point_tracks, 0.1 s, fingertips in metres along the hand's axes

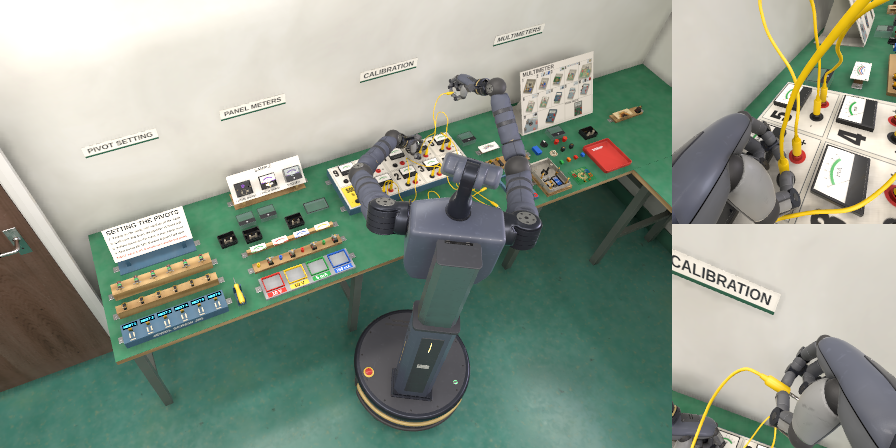R 461 -521 2217, -43 39 81, -32 -91 26, 0, tips 18 35 106, 19 55 107, 6 45 63, -10 43 56, -22 41 51. L 378 -312 2469, 46 65 61, -37 76 -53, 6, tips 18 -31 107, 18 -59 108, 7 -45 63, -10 -43 56, -22 -42 51. Base. Camera 1851, 2 -60 -80
0: (468.6, 75.2, 2.119)
1: (450.7, 95.5, 2.214)
2: (448.9, 91.3, 2.219)
3 thumb: (0.018, 0.035, 0.106)
4 index: (0.019, 0.055, 0.107)
5 middle: (0.006, 0.045, 0.063)
6 ring: (-0.010, 0.043, 0.056)
7 little: (-0.022, 0.041, 0.051)
10: (409.3, 133.4, 2.396)
11: (418.7, 155.4, 2.462)
12: (420.3, 151.3, 2.475)
13 thumb: (0.018, -0.031, 0.107)
14 index: (0.018, -0.059, 0.108)
15 middle: (0.007, -0.045, 0.063)
16 ring: (-0.010, -0.043, 0.056)
17 little: (-0.022, -0.042, 0.051)
base: (0.000, 0.000, 0.000)

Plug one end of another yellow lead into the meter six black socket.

0: (468.1, 75.2, 2.119)
1: (450.3, 95.5, 2.214)
2: (448.4, 91.2, 2.220)
3 thumb: (0.019, 0.054, 0.096)
4 index: (0.024, 0.035, 0.091)
5 middle: (0.006, 0.044, 0.063)
6 ring: (-0.010, 0.043, 0.055)
7 little: (-0.021, 0.040, 0.052)
10: (409.1, 133.5, 2.395)
11: (418.3, 155.7, 2.460)
12: (420.2, 151.2, 2.476)
13 thumb: (0.019, -0.028, 0.106)
14 index: (0.018, -0.060, 0.108)
15 middle: (0.007, -0.044, 0.063)
17 little: (-0.021, -0.041, 0.051)
